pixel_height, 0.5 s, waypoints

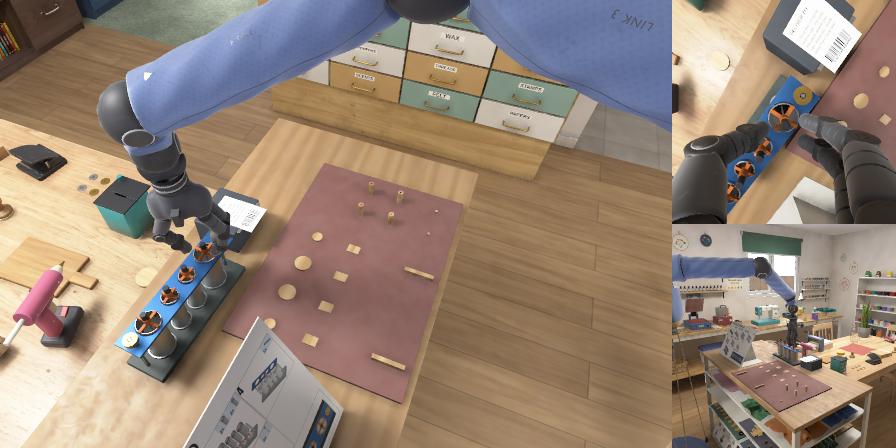R -260 751 559, 5 100 4, 99 -6 12, 37, tips 0 -31 177, 15 29 178, -15 29 178. Base. Camera 909, 2 77 63, 100 -2 0

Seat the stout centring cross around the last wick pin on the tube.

R180208279499512503512t500494500i500507500m500507500 B500500500
